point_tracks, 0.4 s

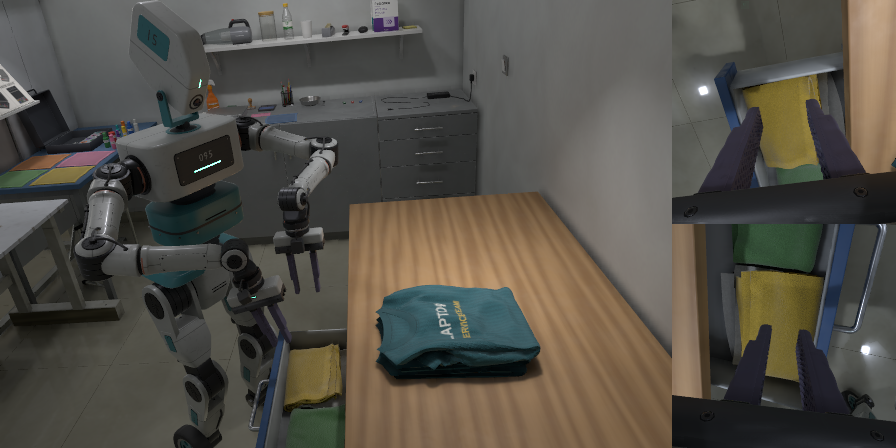R -137 284 1296, 36 83 43, -93 29 22, 26. L -79 176 1443, 14 93 34, 99 -11 -11, 46. Base. Camera 1697, -9 -89 -44
0: (259.5, 300.6, 1.244)
1: (288.2, 335.3, 1.291)
2: (271.3, 339.7, 1.301)
10: (299.5, 246.9, 1.402)
11: (318.2, 285.5, 1.439)
12: (294.9, 287.7, 1.447)
base: (0.000, 0.000, 0.000)

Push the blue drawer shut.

0: (233.2, 303.8, 1.285)
1: (268.1, 334.2, 1.321)
2: (257.2, 339.8, 1.332)
10: (294.6, 233.8, 1.425)
11: (313.0, 272.1, 1.463)
12: (290.1, 274.3, 1.470)
